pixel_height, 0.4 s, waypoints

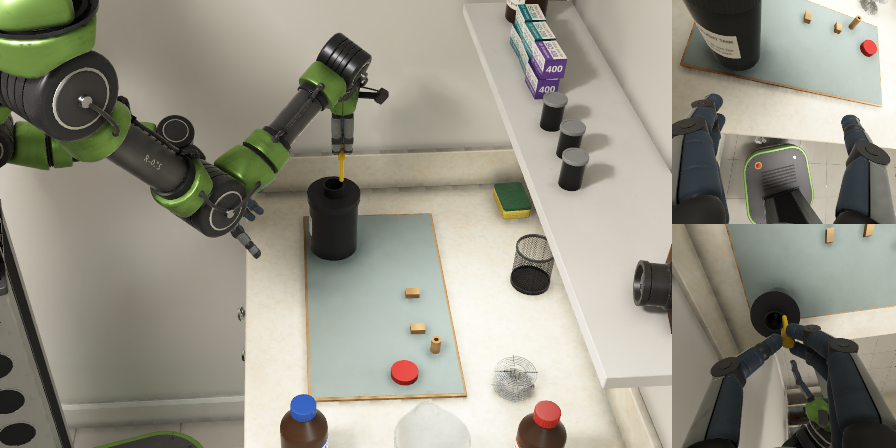R 18 1013 1430, 0 100 0, 0 0 -100, 4, tips 0 -10 145, 12 11 147, -12 13 146. L -156 1162 1343, 64 76 -7, 9 -16 -98, 126, tips 0 75 145, 12 -74 147, -12 -74 147. Base. Camera 1304, 0 65 76, 100 -1 0

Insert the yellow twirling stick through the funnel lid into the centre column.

R333140280501500500496t500506498i500495498m500495498 Lt500500500i500499500m500500500
